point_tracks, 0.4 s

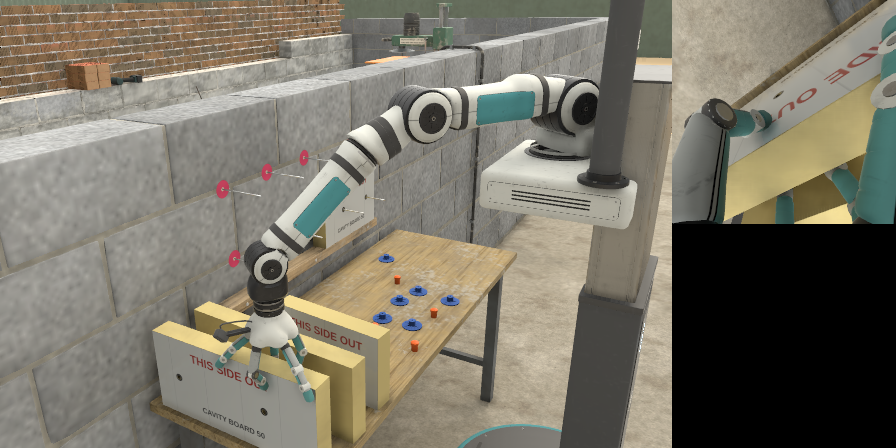R -125 306 1203, 3 93 35, 52 -31 79, 52, tips 0 -32 145, 111 -37 130, 20 29 146, -19 29 146, -111 -37 130. Base. Camera 882, -2 -94 -35
0: (269.4, 322.5, 1.161)
1: (262.2, 383.8, 1.175)
2: (283.6, 365.5, 1.231)
3: (0.000, -0.032, 0.145)
4: (0.111, -0.037, 0.130)
5: (0.020, 0.029, 0.146)
6: (-0.019, 0.029, 0.146)
7: (-0.111, -0.037, 0.130)
base: (0.000, 0.000, 0.000)

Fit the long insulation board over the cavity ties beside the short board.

0: (268.8, 312.1, 1.152)
1: (264.0, 371.9, 1.172)
2: (280.9, 357.9, 1.217)
3: (0.000, -0.012, 0.136)
4: (0.103, -0.034, 0.136)
5: (0.009, 0.011, 0.138)
6: (-0.007, 0.010, 0.137)
7: (-0.105, -0.034, 0.135)
